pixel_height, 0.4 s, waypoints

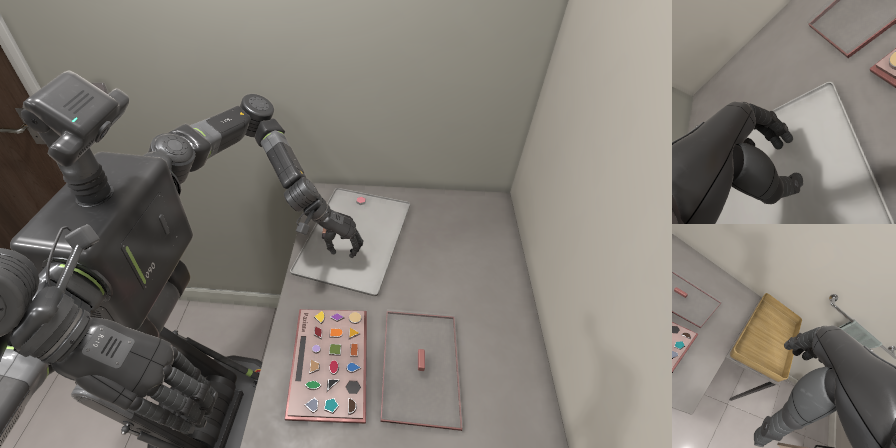R -234 520 249, 0 100 0, 98 0 -19, 96, tips 15 -12 123, 21 106 124, 4 106 125, -13 107 122, -28 104 102. L -19 954 862, 0 100 0, -99 1 13, 38, tips 15 -20 124, 24 -73 126, 7 -74 126, -10 -41 66, -21 -39 60. Base. Camera 1019, -3 70 71, 100 4 0

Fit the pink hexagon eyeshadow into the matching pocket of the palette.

R163388498500500500500 L352215065500503500501t500500500i500500500m500499500r500500499l500500500 B500500500
